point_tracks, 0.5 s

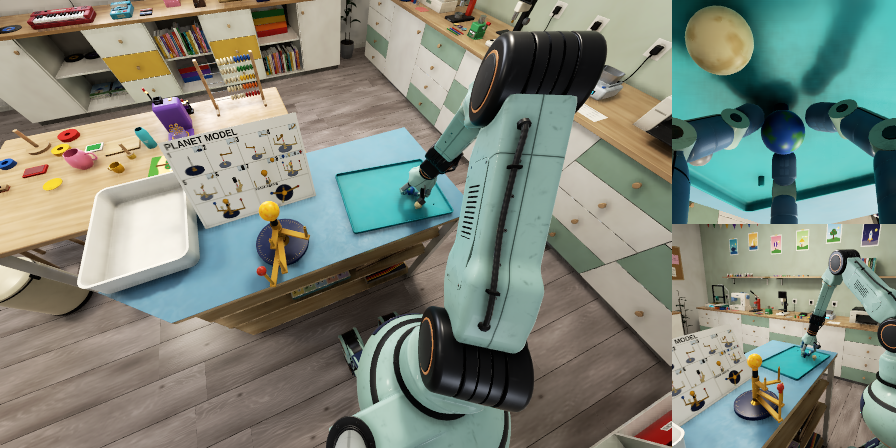R 291 -133 866, -3 23 97, -77 -63 12, 32, tips 0 -24 146, 22 13 147, -21 12 147. Base. Camera 705, 0 -52 -86
0: (423.1, 175.0, 0.750)
1: (415.8, 192.8, 0.863)
2: (404.8, 184.6, 0.870)
3: (0.000, -0.024, 0.146)
4: (0.022, 0.013, 0.147)
5: (-0.021, 0.012, 0.147)
base: (0.000, 0.000, 0.000)

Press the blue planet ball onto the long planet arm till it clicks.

0: (423.1, 175.0, 0.750)
1: (413.4, 191.0, 0.864)
2: (407.2, 186.3, 0.868)
3: (0.000, -0.009, 0.141)
4: (0.003, 0.002, 0.139)
5: (-0.002, 0.002, 0.139)
